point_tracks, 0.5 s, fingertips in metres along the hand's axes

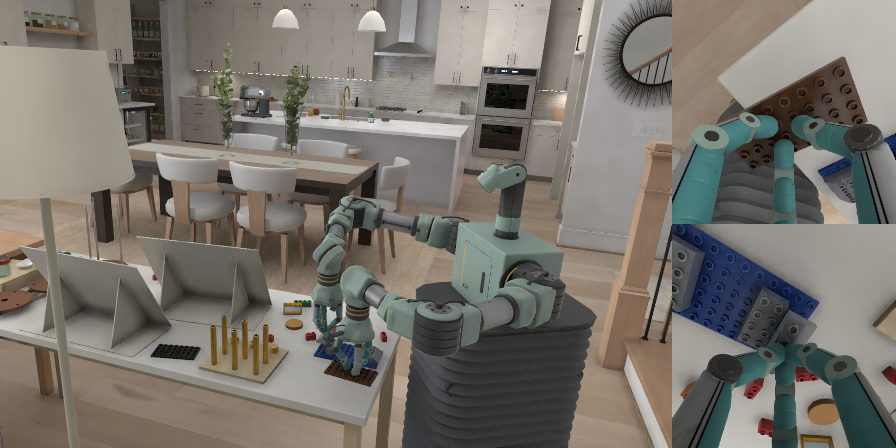R -31 314 1559, -5 95 30, -95 -13 27, 0, tips 0 -7 147, 5 4 147, -6 5 147. L 46 371 1338, -5 95 30, -92 -16 36, 15, tips 0 16 145, 13 -7 145, -13 -7 145. Base. Camera 833, 5 -95 -29
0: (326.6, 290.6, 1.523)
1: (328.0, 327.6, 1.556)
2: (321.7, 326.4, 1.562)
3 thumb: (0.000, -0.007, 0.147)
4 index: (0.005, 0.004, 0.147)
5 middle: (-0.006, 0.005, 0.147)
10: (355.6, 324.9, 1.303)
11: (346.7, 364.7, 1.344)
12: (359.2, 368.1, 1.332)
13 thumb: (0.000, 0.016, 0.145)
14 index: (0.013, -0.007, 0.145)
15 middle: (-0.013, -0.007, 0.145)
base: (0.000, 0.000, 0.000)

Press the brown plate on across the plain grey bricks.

0: (326.6, 291.6, 1.525)
1: (327.9, 328.6, 1.558)
2: (321.6, 327.4, 1.563)
3 thumb: (0.000, 0.006, 0.141)
4 index: (-0.008, -0.004, 0.138)
5 middle: (0.007, -0.004, 0.138)
10: (355.3, 324.6, 1.304)
11: (348.9, 365.1, 1.343)
12: (356.2, 367.1, 1.336)
13 thumb: (0.000, 0.012, 0.143)
14 index: (0.007, -0.004, 0.142)
15 middle: (-0.007, -0.004, 0.142)
